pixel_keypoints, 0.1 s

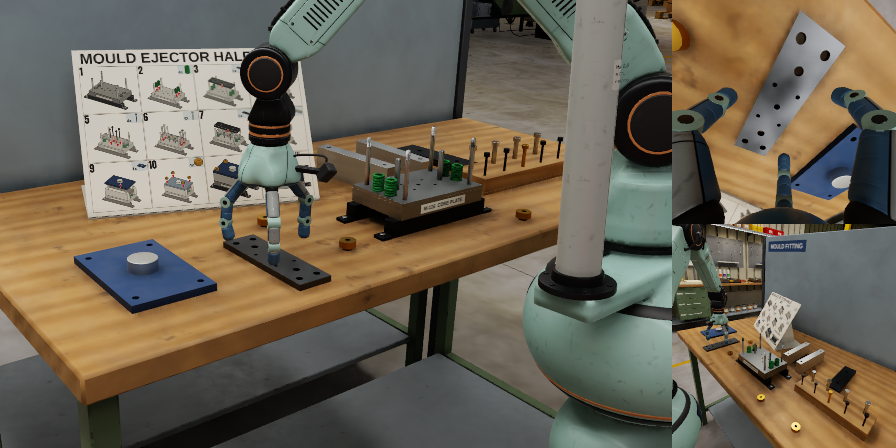R -101 22 1177, -4 94 34, -76 19 -62, 116, tips 0 -66 147, 57 33 147, -57 33 146. Base. Camera 1380, 4 -94 -35

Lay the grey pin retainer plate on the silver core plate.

R433409501469510503394538500t500500500i500500500m499500501 B500500500
